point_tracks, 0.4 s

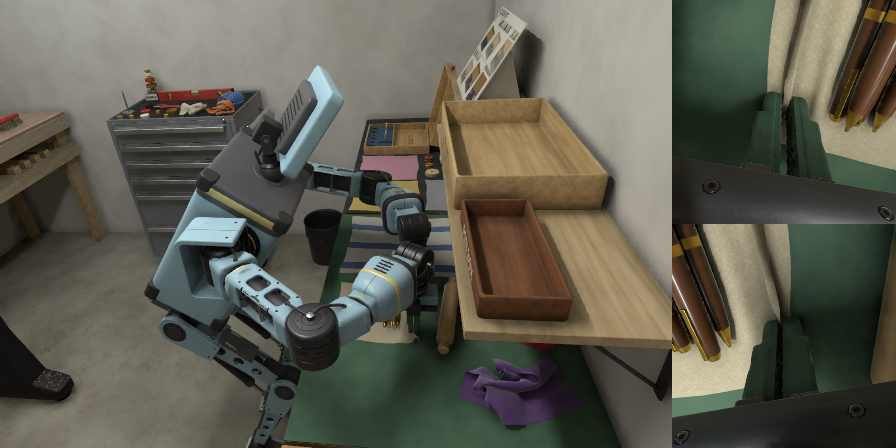R 193 257 1134, 8 85 52, 99 0 -16, 2. L 212 185 1250, 9 85 52, -98 -1 19, 6. Base. Camera 833, -8 -85 -52
0: (412.5, 288.8, 1.072)
1: (407.9, 325.9, 1.136)
2: (416.8, 326.2, 1.132)
10: (412.0, 254.8, 1.188)
11: (407.2, 290.1, 1.252)
12: (416.9, 290.5, 1.247)
base: (0.000, 0.000, 0.000)

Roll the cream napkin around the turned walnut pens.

0: (410.2, 285.5, 1.068)
1: (407.2, 323.2, 1.131)
2: (415.4, 323.4, 1.127)
10: (409.5, 251.9, 1.184)
11: (406.1, 287.5, 1.249)
12: (416.0, 287.6, 1.243)
